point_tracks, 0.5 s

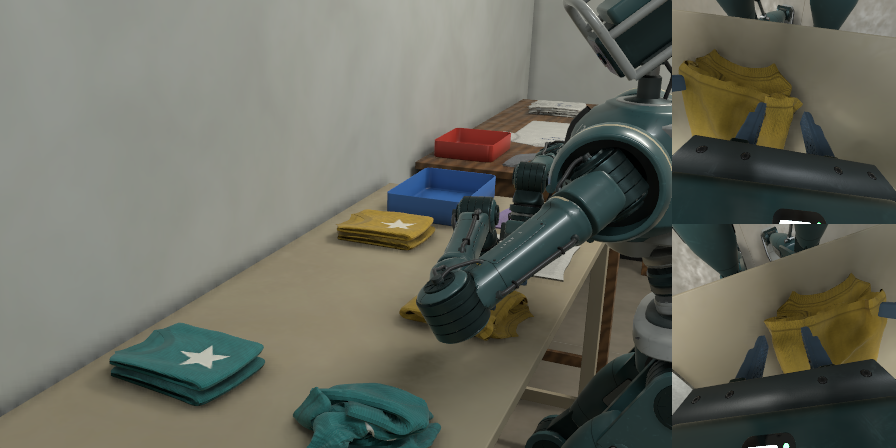R 368 114 1700, -11 99 8, -49 1 -87, 47. L 273 163 1550, 14 86 48, -49 49 -73, 49. Base. Camera 676, 0 -95 -30
0: (524.5, 220.5, 1.691)
1: (521.8, 278.1, 1.730)
2: (511.9, 280.4, 1.671)
10: (479.5, 256.4, 1.492)
11: (476.3, 322.0, 1.525)
12: (489.8, 300.9, 1.575)
base: (0.000, 0.000, 0.000)

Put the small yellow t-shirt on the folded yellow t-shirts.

0: (521.7, 232.4, 1.690)
1: (519.1, 288.0, 1.736)
2: (509.4, 293.0, 1.677)
10: (481.9, 266.9, 1.503)
11: (475.9, 332.9, 1.531)
12: (488.8, 313.3, 1.584)
